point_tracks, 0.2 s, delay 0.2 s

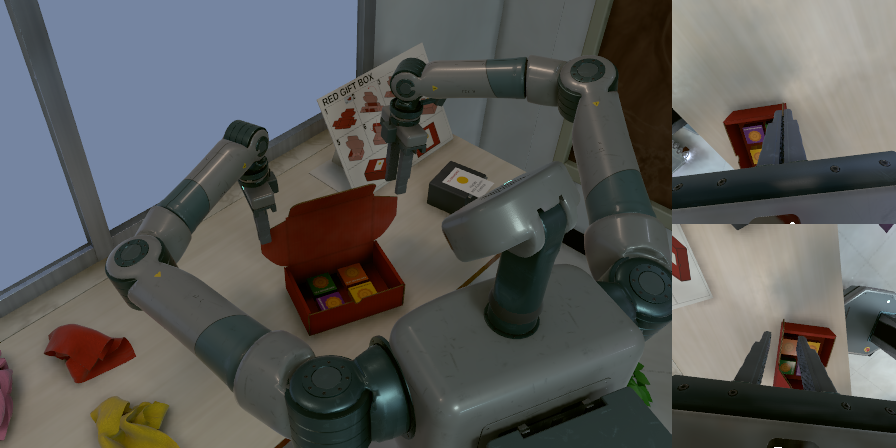R 135 -95 1554, -6 76 65, 38 62 -69, 40. L -156 27 1505, 6 72 69, -37 -62 69, 2. Base. Camera 1233, 0 -73 -68
0: (401.1, 136.4, 1.476)
1: (389.1, 173.3, 1.575)
2: (400.7, 188.7, 1.534)
10: (255.6, 194.1, 1.422)
11: (262.0, 232.1, 1.513)
12: (265.0, 238.5, 1.497)
base: (0.000, 0.000, 0.000)

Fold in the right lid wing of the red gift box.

0: (397.9, 156.8, 1.511)
1: (386.3, 191.7, 1.610)
2: (397.5, 207.2, 1.569)
10: (255.4, 194.0, 1.423)
11: (262.1, 232.3, 1.512)
12: (264.9, 238.2, 1.498)
